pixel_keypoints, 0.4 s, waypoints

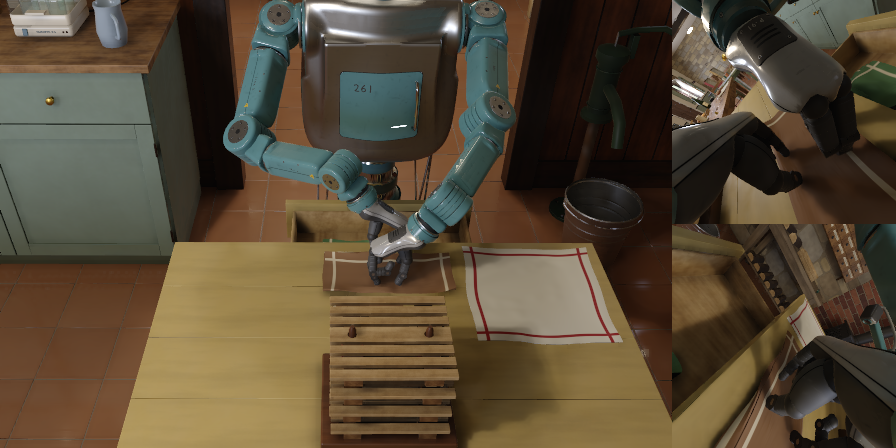R 113 71 1456, 0 93 38, 100 0 0, 16, tips 15 25 125, 15 68 126, 6 44 74. L 105 113 1404, 0 83 56, 100 0 0, 16, tips 15 -25 125, 15 -68 126, 6 -43 74. Base. Camera 1779, 0 -78 -62

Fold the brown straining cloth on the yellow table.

R554470501547549501556549501t500511499i501489499 L553510501556583501546583501t500490500i501510500m500500500
